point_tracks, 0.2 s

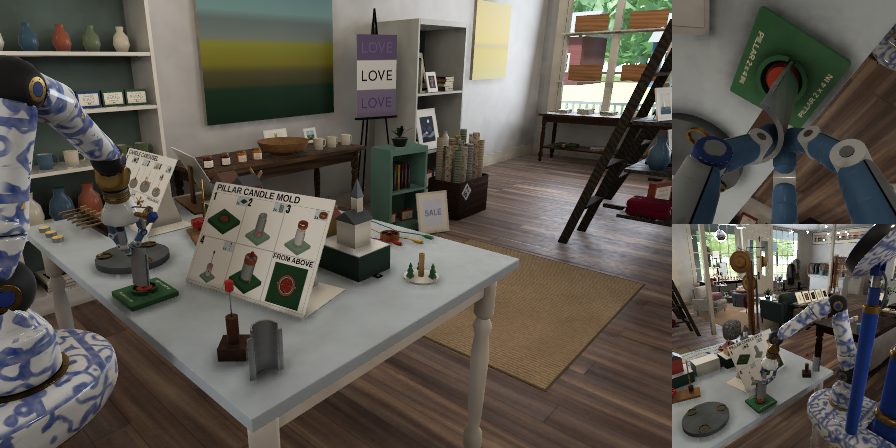R -526 66 1241, -3 85 52, -73 34 -60, 0, tips 0 -10 148, 4 3 146, -4 3 145. Base. Camera 586, -1 -95 -31
0: (119.0, 208.1, 1.178)
1: (132.4, 247.5, 1.247)
2: (124.7, 250.4, 1.235)
3: (0.000, -0.010, 0.148)
4: (0.004, 0.003, 0.146)
5: (-0.004, 0.003, 0.145)
base: (0.000, 0.000, 0.000)

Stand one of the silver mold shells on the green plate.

0: (119.9, 211.7, 1.182)
1: (133.3, 250.7, 1.251)
2: (125.7, 253.6, 1.239)
3: (0.000, 0.004, 0.140)
4: (0.002, -0.005, 0.142)
5: (-0.003, -0.006, 0.142)
